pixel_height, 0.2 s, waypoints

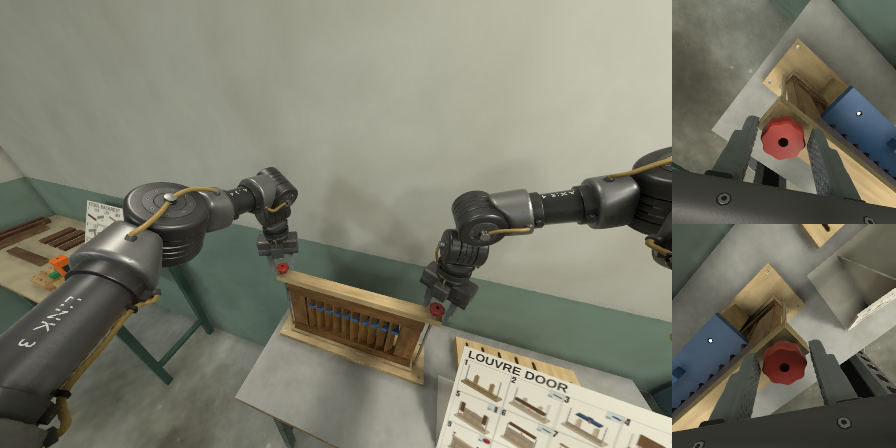R 263 510 357, 0 100 0, 66 0 -75, 46. L -168 510 507, 0 100 1, 99 0 13, 46. Base. Camera 837, 0 56 83, 100 0 0

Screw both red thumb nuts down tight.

R436308327500500500460 L282266327500500500460 B500500500
